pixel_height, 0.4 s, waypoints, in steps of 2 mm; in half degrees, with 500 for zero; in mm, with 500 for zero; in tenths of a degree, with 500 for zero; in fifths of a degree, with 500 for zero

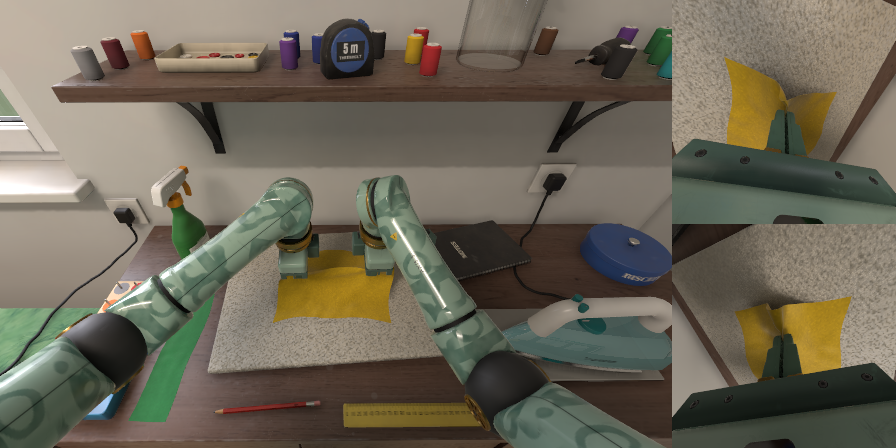R 76 496 408, 0 99 17, 3 17 -99, 2. L -77 495 402, -1 98 19, -5 -19 98, 2. Base. Head 0 42. Camera 1365, 0 67 74, 100 0 0

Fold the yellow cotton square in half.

R372261446513499501499 L297262447513501501499 B500500500 E499500
